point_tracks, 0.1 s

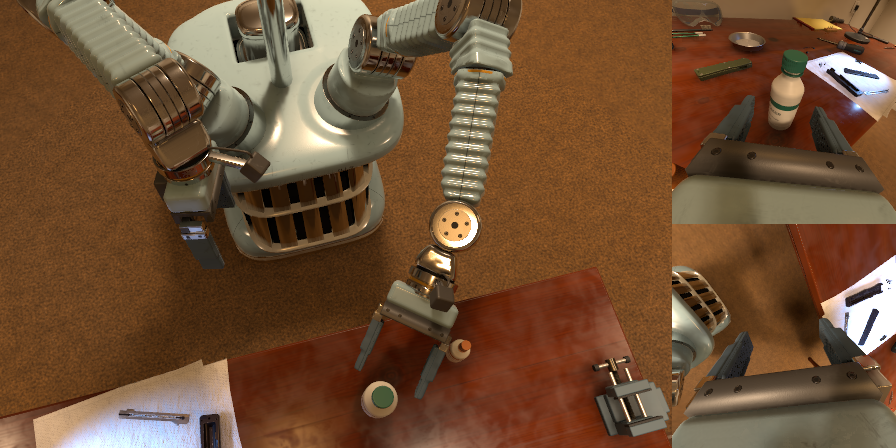R -161 7 797, 12 62 78, -3 78 -62, 94. L 77 209 814, -40 92 2, -91 -40 15, 79. Camera 1663, 0 -34 -94
0: (189.0, 167.4, 0.704)
1: (223.0, 196.8, 0.832)
2: (209.9, 263.1, 0.761)
10: (424.9, 294.5, 0.811)
11: (357.8, 358.1, 0.821)
12: (423.1, 389.1, 0.806)

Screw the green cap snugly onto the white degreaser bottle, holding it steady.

0: (189.1, 167.1, 0.704)
1: (223.1, 196.6, 0.832)
2: (210.0, 262.9, 0.761)
10: (431.9, 267.4, 0.773)
11: (360.5, 331.8, 0.794)
12: (430.7, 365.2, 0.778)
